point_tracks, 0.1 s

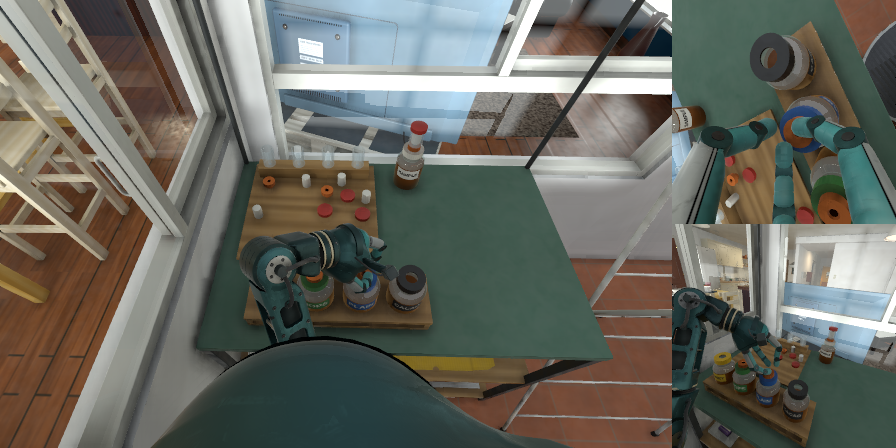R 60 82 631, 43 31 85, -77 62 16, 19, tips 0 -17 153, 16 9 153, -16 9 153. Base. Head -8 55. Camera 761, 0 -57 -82
0: (340.2, 250.1, 0.529)
1: (373.3, 259.0, 0.628)
2: (357.7, 271.0, 0.634)
3: (0.000, -0.017, 0.153)
4: (0.016, 0.009, 0.153)
5: (-0.016, 0.009, 0.153)
base: (0.000, 0.000, 0.000)
head: (-0.140, 0.961)

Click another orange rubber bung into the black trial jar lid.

0: (338.5, 243.1, 0.527)
1: (376.6, 249.1, 0.624)
2: (351.5, 268.7, 0.634)
3: (0.000, -0.031, 0.152)
4: (0.027, 0.016, 0.153)
5: (-0.027, 0.016, 0.153)
head: (-0.137, 0.961)
